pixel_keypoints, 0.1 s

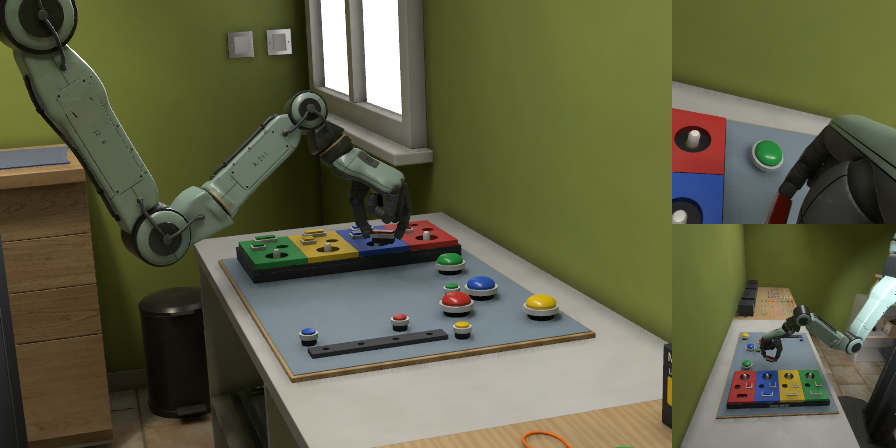R 88 10 1941, 8 93 36, 96 2 -28, 24, tips 19 26 149, 20 84 150, 8 53 76, -13 51 67. Base. Camera 572, -5 -97 -24

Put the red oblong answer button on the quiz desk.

R549409521544500519559499523t501515497i502486497m500500500r500500500 B500500500
